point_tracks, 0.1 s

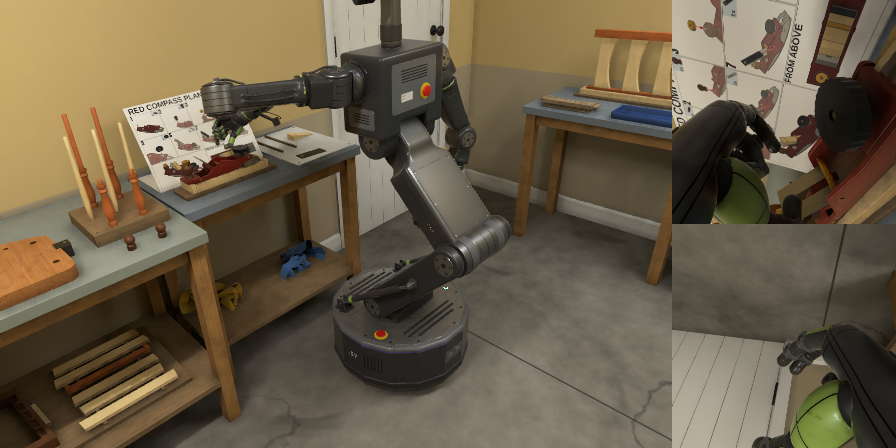R 370 -56 2170, -12 -50 86, -13 86 49, 70, tips 15 5 124, 24 89 125, 6 90 126, -10 40 66, -22 39 60. L -389 -258 1705, -48 87 -5, 66 32 -68, 27, tips 16 -18 109, 16 -75 110, 6 -44 71, -9 -40 63, -21 -39 57. Base. Camera 1443, -7 -88 -48
0: (429.3, 224.0, 2.067)
1: (423.8, 200.5, 2.148)
2: (419.3, 218.9, 2.192)
3: (0.015, 0.005, 0.124)
4: (0.024, 0.089, 0.125)
5: (0.006, 0.090, 0.126)
6: (-0.010, 0.040, 0.066)
7: (-0.022, 0.039, 0.060)
10: (237.0, 115.4, 1.712)
11: (222.9, 147.7, 1.689)
12: (215.9, 144.6, 1.721)
13: (0.016, -0.018, 0.109)
14: (0.016, -0.075, 0.110)
15: (0.006, -0.044, 0.071)
16: (-0.009, -0.040, 0.063)
17: (-0.021, -0.039, 0.057)
base: (0.000, 0.000, 0.000)

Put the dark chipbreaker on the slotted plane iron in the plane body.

0: (429.3, 224.0, 2.067)
1: (423.8, 200.5, 2.148)
2: (419.3, 218.9, 2.191)
3: (0.015, 0.004, 0.125)
4: (0.024, 0.089, 0.126)
7: (-0.021, 0.039, 0.060)
10: (246.3, 103.8, 1.717)
11: (236.4, 137.9, 1.705)
12: (229.1, 135.2, 1.739)
13: (0.016, -0.015, 0.108)
14: (0.016, -0.079, 0.109)
15: (0.006, -0.044, 0.074)
16: (-0.009, -0.040, 0.065)
17: (-0.021, -0.039, 0.059)
